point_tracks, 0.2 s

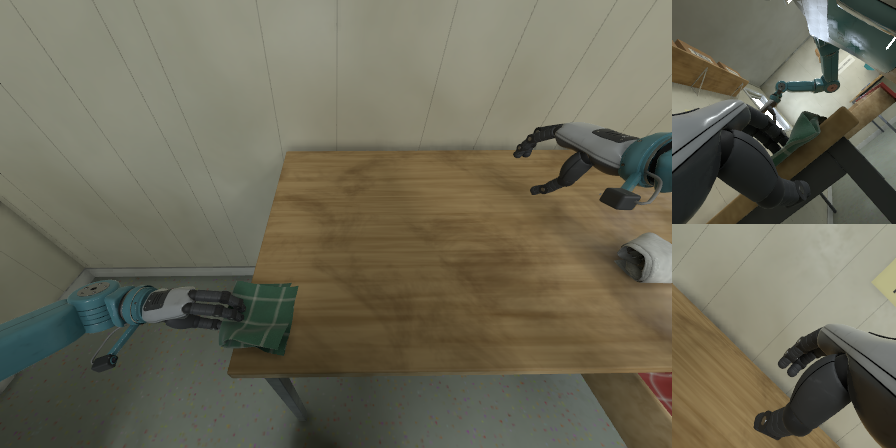R 359 -99 446, -8 26 96, -15 -96 25, 59, tips 15 10 124, 21 84 125, 4 84 125. L -194 175 443, 79 42 45, -61 57 54, 44, tips 15 -17 124, 21 -76 126, 4 -77 125. Base. Head 0 45. Camera 1227, 0 -71 -71
0: (604.8, 127.5, 0.330)
1: (537.3, 189.1, 0.436)
2: (522.2, 150.4, 0.456)
3: (0.015, 0.010, 0.124)
4: (0.021, 0.084, 0.125)
5: (0.004, 0.084, 0.125)
10: (156.0, 300.3, 0.389)
11: (222.9, 324.4, 0.460)
12: (236.2, 311.8, 0.425)
13: (0.015, -0.017, 0.124)
14: (0.021, -0.076, 0.126)
15: (0.004, -0.077, 0.125)
base: (0.000, 0.000, 0.000)
head: (-0.001, 0.784)

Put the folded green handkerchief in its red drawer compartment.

0: (604.7, 127.5, 0.330)
1: (537.3, 189.3, 0.436)
2: (522.1, 150.3, 0.456)
3: (0.015, 0.009, 0.124)
4: (0.021, 0.085, 0.125)
5: (0.004, 0.085, 0.125)
10: (155.6, 299.4, 0.387)
11: (223.7, 323.0, 0.456)
12: (235.4, 312.0, 0.425)
13: (0.015, -0.025, 0.123)
14: (0.021, -0.071, 0.125)
15: (0.004, -0.075, 0.124)
